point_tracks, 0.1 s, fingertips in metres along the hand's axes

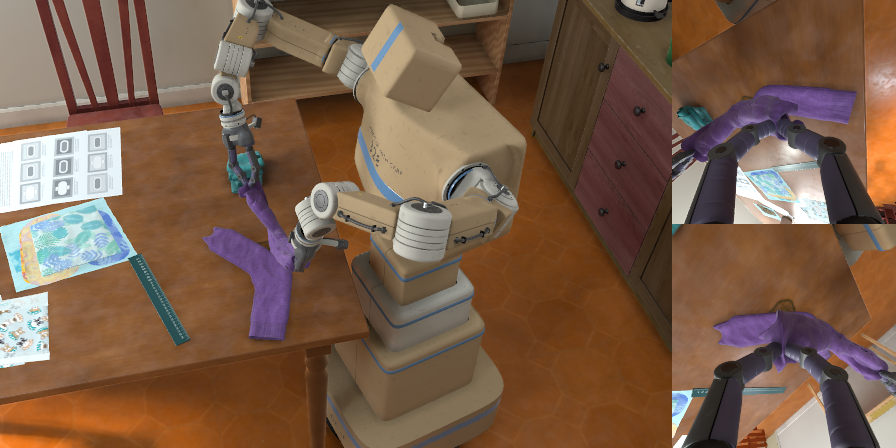R -214 -106 1932, 18 89 42, 78 13 -62, 0, tips 0 -9 147, 0 7 148. L -83 78 1754, -19 39 90, -8 91 -40, 0, tips 0 0 145, 0 -16 146. Base. Camera 2265, 1 -70 -72
0: (236.1, 133.8, 1.882)
1: (244.7, 179.4, 1.938)
2: (250.6, 180.2, 1.925)
3 thumb: (0.000, -0.009, 0.147)
4 index: (0.000, 0.007, 0.148)
10: (305.7, 238.1, 1.646)
11: (297.1, 262.2, 1.750)
12: (297.9, 253.8, 1.758)
13 thumb: (0.000, 0.000, 0.145)
14 index: (0.000, -0.016, 0.146)
base: (0.000, 0.000, 0.000)

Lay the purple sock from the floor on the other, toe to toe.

0: (236.5, 135.1, 1.884)
1: (245.0, 180.5, 1.941)
2: (250.7, 181.3, 1.928)
3 thumb: (0.000, 0.011, 0.137)
4 index: (0.000, -0.018, 0.133)
10: (305.4, 239.0, 1.649)
11: (297.1, 263.2, 1.753)
12: (297.9, 254.9, 1.761)
13 thumb: (0.000, -0.013, 0.138)
14 index: (0.000, 0.005, 0.137)
